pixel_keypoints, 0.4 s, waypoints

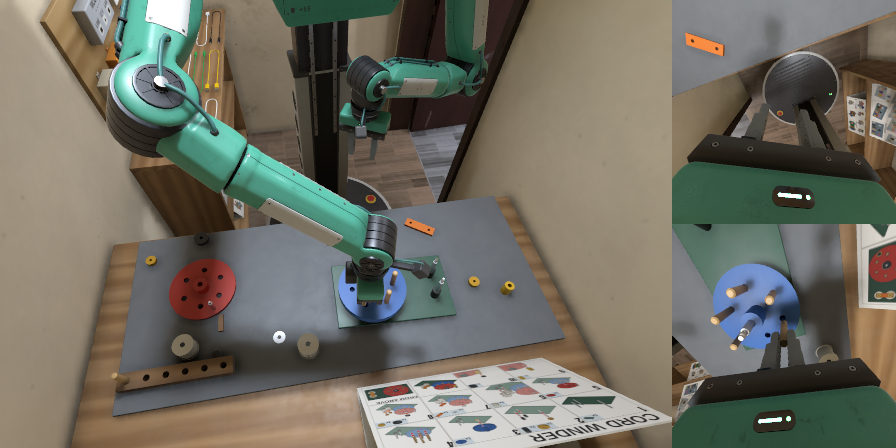R 63 146 777, 0 55 83, -1 83 -55, 10. L 67 -184 928, 0 56 83, -94 -28 19, 44. Base. Camera 851, 0 -56 -83

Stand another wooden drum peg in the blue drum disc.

R536561504531593500532607507 L528334500 B500500500
